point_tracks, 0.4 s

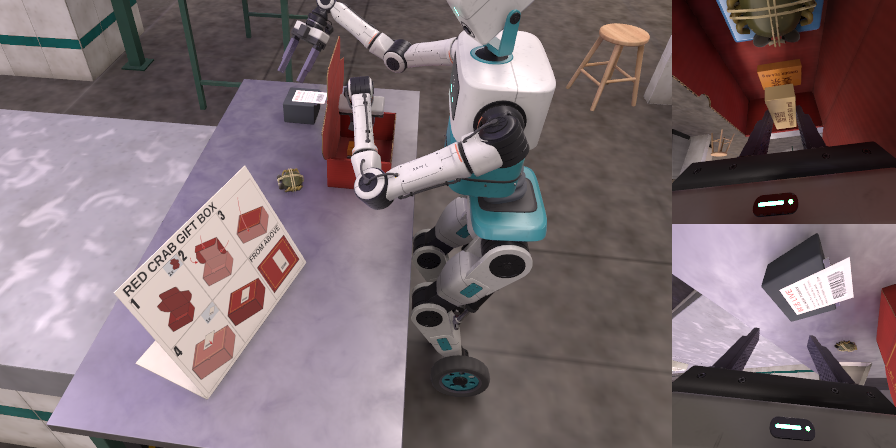R -152 -511 1743, -47 86 21, 68 50 -53, 90. L 85 -318 1614, 8 16 98, -99 -9 9, 41. Base. Camera 981, 0 -73 -69
0: (306.3, 39.9, 1.718)
1: (280.1, 67.3, 1.772)
2: (300.7, 78.5, 1.714)
10: (360.9, 107.6, 1.496)
11: (352.4, 121.4, 1.617)
12: (371.8, 122.8, 1.611)
base: (0.000, 0.000, 0.000)

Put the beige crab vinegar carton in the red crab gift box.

10: (358.7, 123.7, 1.534)
11: (351.8, 136.1, 1.655)
12: (367.7, 137.2, 1.650)
